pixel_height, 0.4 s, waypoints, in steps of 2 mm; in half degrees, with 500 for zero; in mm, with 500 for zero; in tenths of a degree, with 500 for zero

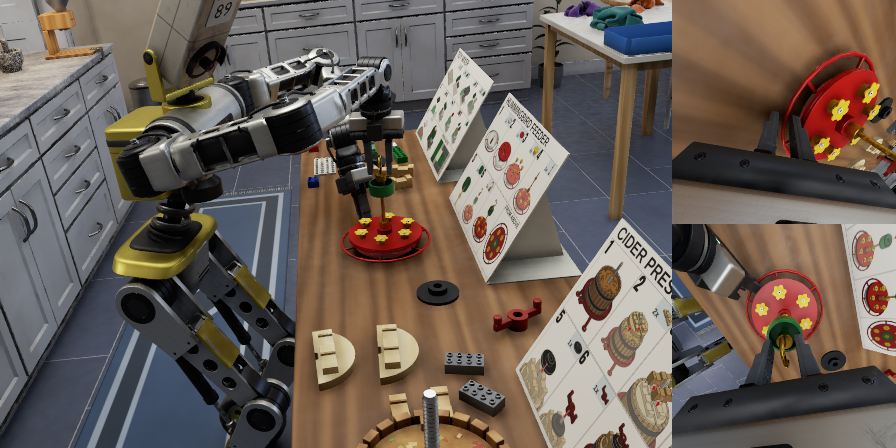R 42 535 1336, 0 100 0, 99 0 -17, 30. L 3 704 1432, 17 88 -44, 32 -47 -82, 16. Base. Camera 1506, -4 44 90, 100 10 0

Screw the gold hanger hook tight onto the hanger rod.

R378152503500499499500 L362207414500500501500 B499500500
